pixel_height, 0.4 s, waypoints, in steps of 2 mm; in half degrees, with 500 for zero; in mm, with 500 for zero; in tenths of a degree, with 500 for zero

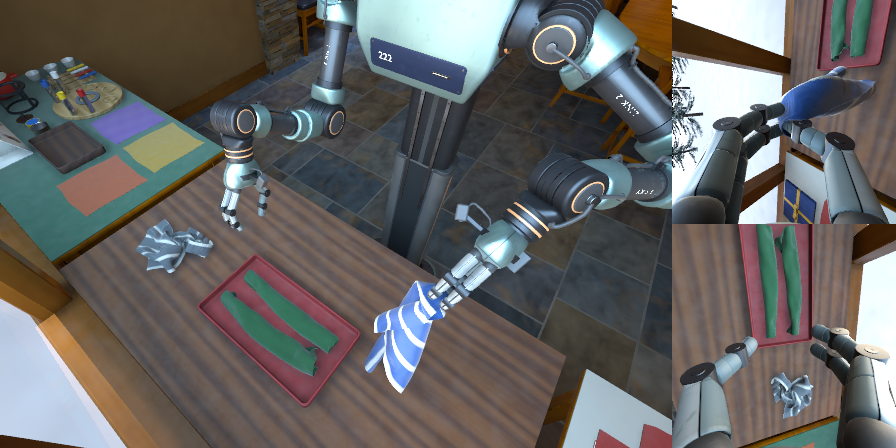R -211 622 512, -1 94 -34, -60 -28 -75, 60, tips 0 -39 146, 12 38 147, -12 38 147. L 167 483 236, -63 67 -38, 43 72 55, 0, tips 0 4 142, 12 -7 145, -12 -4 144. Base. Camera 1724, 0 78 62, 100 0 0

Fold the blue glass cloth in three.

R248217551500500500501t500500500i500500500m500500500 L441296620500500500500t500487493i500513494m500508496 B410570499
